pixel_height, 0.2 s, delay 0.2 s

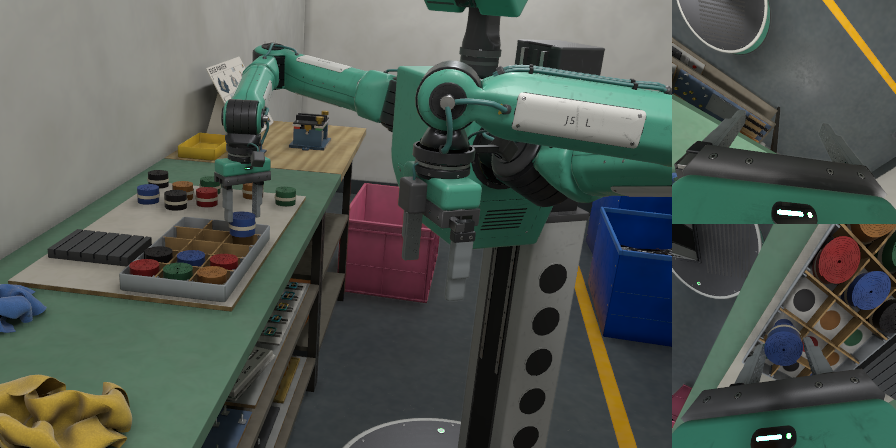R -176 488 1407, 0 100 0, -81 0 -59, 56. L 132 326 769, 0 100 0, 32 0 -95, 110. Base. Camera 594, 2 34 94, 100 -5 0

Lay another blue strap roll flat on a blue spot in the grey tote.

R242226076500500500490 L431268268 B500500500
